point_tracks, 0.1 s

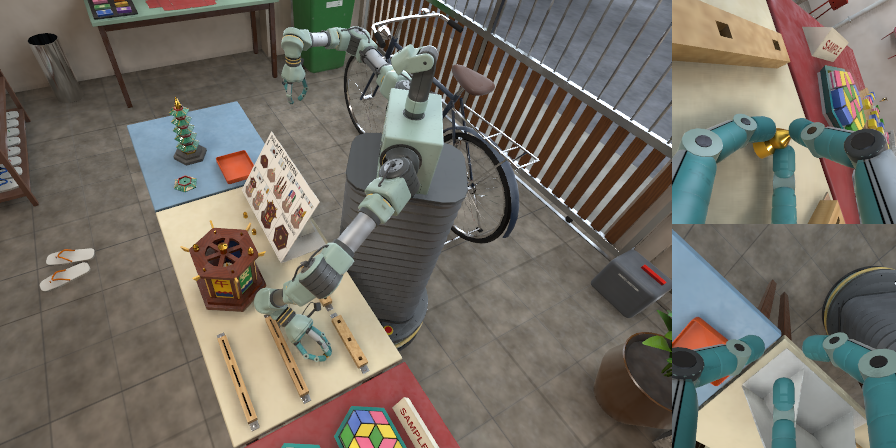R -175 -524 1671, -7 65 76, 70 57 -43, 34, tips 0 -25 146, 21 12 147, -22 12 146. L -32 400 1252, 75 67 -4, 34 -44 -83, 14, tips 0 13 146, 14 -8 146, -13 -8 146. Base. Camera 1241, 7 -65 -76
0: (292.4, 69.5, 1.580)
1: (288.5, 93.8, 1.683)
2: (297.0, 99.6, 1.660)
3: (0.000, -0.025, 0.146)
4: (0.021, 0.012, 0.147)
5: (-0.022, 0.012, 0.146)
10: (296.1, 325.8, 1.257)
11: (326.6, 351.0, 1.238)
12: (323.1, 352.8, 1.266)
13: (0.000, 0.013, 0.146)
14: (0.014, -0.008, 0.146)
15: (-0.013, -0.008, 0.146)
base: (0.000, 0.000, 0.000)

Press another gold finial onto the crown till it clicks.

4: (0.021, 0.013, 0.147)
5: (-0.021, 0.013, 0.146)
10: (296.2, 326.9, 1.261)
11: (325.8, 352.4, 1.248)
12: (323.7, 353.4, 1.265)
13: (0.000, 0.009, 0.145)
14: (0.007, -0.006, 0.143)
15: (-0.008, -0.005, 0.144)
